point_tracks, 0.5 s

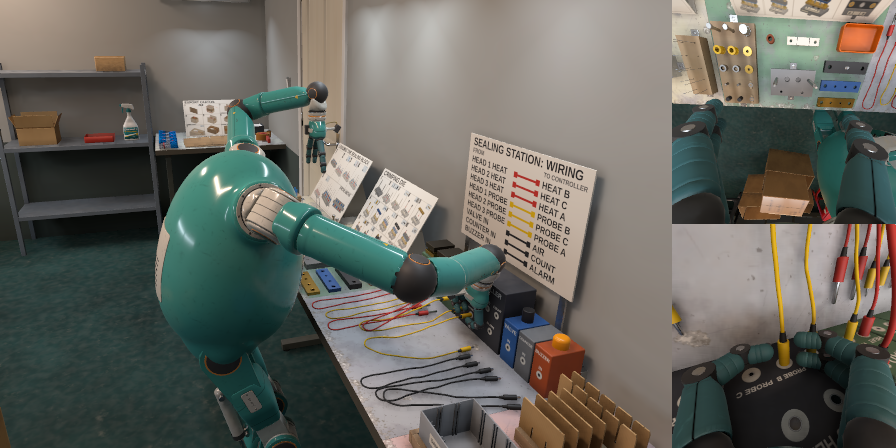R 343 249 1360, -8 71 70, -29 -69 66, 21, tips 0 -19 129, 12 18 130, -12 20 130. L -64 -204 1725, -1 94 34, 31 33 -89, 126, tips 0 75 145, 12 -74 147, -12 -74 147. Base. Camera 733, 1 -94 -34
0: (475.4, 288.2, 1.276)
1: (466.6, 322.1, 1.347)
2: (459.7, 309.7, 1.374)
3: (0.000, -0.019, 0.129)
4: (0.012, 0.018, 0.130)
5: (-0.012, 0.020, 0.130)
10: (316.2, 127.3, 1.685)
11: (322.4, 167.7, 1.660)
12: (310.5, 158.2, 1.791)
13: (0.000, 0.075, 0.145)
14: (0.012, -0.074, 0.147)
15: (-0.012, -0.074, 0.147)
base: (0.000, 0.000, 0.000)

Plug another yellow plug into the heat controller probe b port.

0: (474.0, 270.6, 1.264)
1: (466.0, 307.3, 1.330)
2: (458.7, 295.5, 1.359)
5: (-0.012, 0.018, 0.131)
10: (316.3, 127.3, 1.685)
11: (322.5, 167.8, 1.660)
12: (310.6, 158.3, 1.791)
